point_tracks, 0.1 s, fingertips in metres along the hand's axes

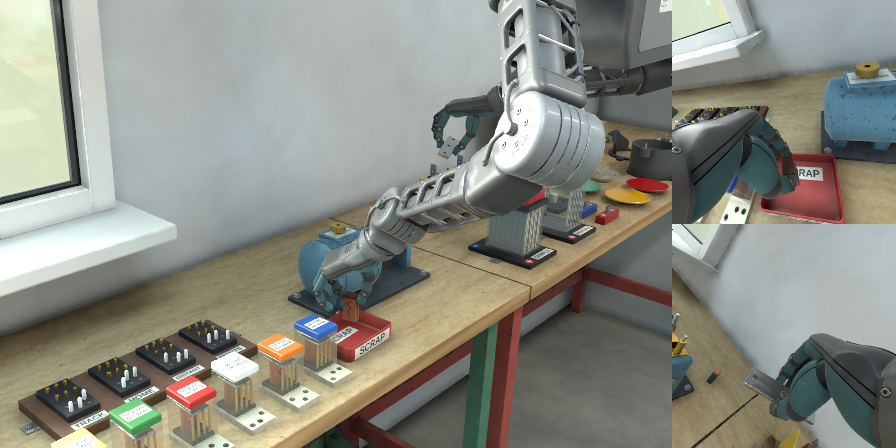R 250 -180 1746, -34 80 50, -88 -46 13, 21, tips 15 24 125, 21 60 126, 4 60 127, -12 78 122. L 23 128 1368, 9 79 60, 98 4 -21, 28, tips 15 -27 124, 22 -62 127, 4 -77 126, -12 -78 122. Base. Camera 707, 2 -93 -36
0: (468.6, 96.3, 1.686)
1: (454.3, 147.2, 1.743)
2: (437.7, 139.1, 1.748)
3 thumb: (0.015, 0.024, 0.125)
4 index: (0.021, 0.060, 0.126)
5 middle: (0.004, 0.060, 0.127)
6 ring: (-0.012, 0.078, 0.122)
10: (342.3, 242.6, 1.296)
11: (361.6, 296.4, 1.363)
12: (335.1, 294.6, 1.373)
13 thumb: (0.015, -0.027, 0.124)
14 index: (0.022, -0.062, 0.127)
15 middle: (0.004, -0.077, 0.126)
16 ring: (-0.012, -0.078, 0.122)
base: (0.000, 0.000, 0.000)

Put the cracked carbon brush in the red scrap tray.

0: (468.7, 96.0, 1.686)
1: (451.4, 145.6, 1.744)
2: (440.8, 140.4, 1.747)
3 thumb: (0.015, 0.036, 0.123)
4 index: (0.020, 0.052, 0.124)
5 middle: (0.004, 0.054, 0.124)
10: (342.8, 245.2, 1.301)
11: (357.8, 298.4, 1.369)
12: (339.7, 297.2, 1.376)
13 thumb: (0.016, -0.035, 0.122)
14 index: (0.021, -0.054, 0.124)
